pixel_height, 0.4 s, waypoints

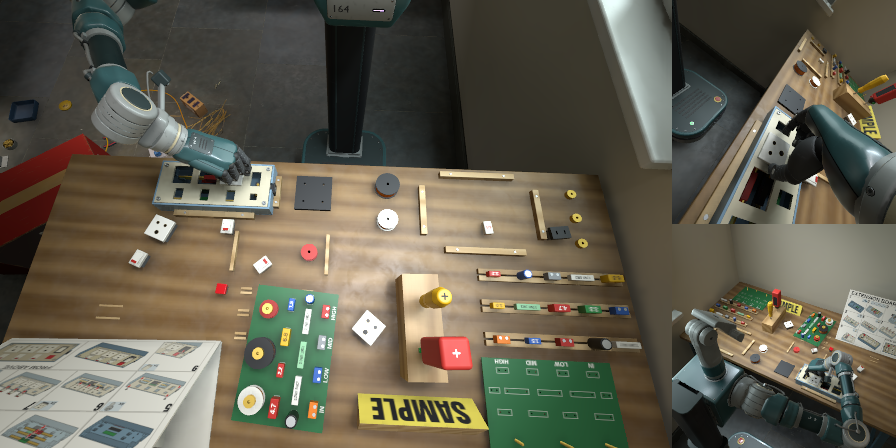R -228 601 330, 0 100 -1, 100 0 -5, 35, tips 15 12 124, 15 81 125, 6 44 74, -10 40 66, -22 39 59. Base. Camera 667, 0 95 33, 100 -1 0

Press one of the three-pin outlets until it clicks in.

R244171067500500500499t500500500i500500500m500500500r500500499l500500499 B500500500
